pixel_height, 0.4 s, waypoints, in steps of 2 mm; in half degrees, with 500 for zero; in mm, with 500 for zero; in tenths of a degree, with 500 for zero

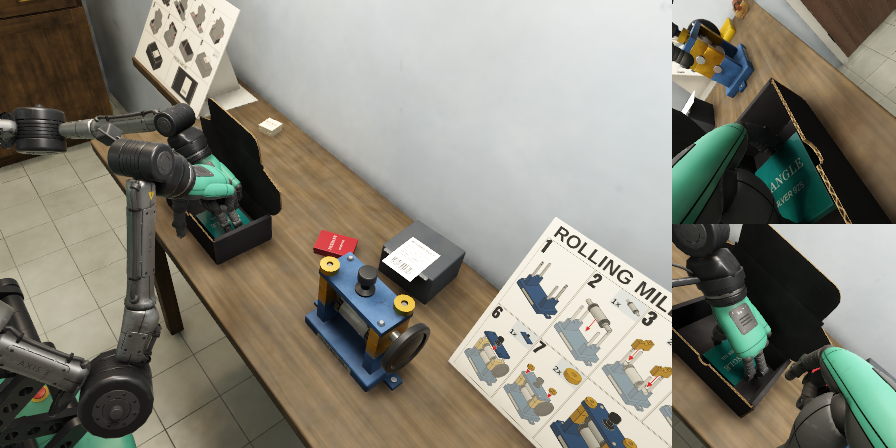R -184 586 617, -7 100 6, 60 -1 80, 56, tips 15 -1 124, 15 96 126, 6 44 74, -10 41 66, -21 39 60. L -184 720 750, 16 98 14, -62 -1 78, 79, tips 16 -1 125, 23 -95 126, 6 -95 125, -10 -43 55, -22 -42 51. Base. Camera 1559, 5 69 72, 100 -7 0

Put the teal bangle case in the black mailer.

R203215486500500500499t500500500i500499500m500500499r500500500l500500500 L222218419500500500512t500506500i500494500m500495500r500500500l500500500 B500500500
